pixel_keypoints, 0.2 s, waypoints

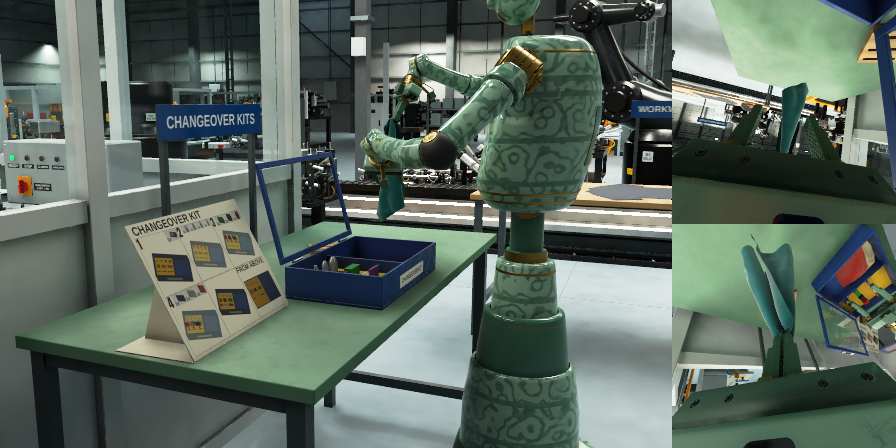R 209 -372 2408, -43 90 -13, 38 5 -92, 2. L 165 -136 2117, 24 41 88, -96 -5 29, 60. Base. Camera 504, -1 -98 -17

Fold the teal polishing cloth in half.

R571296501557341499558340503 L547408504541435504566435505 B500500500
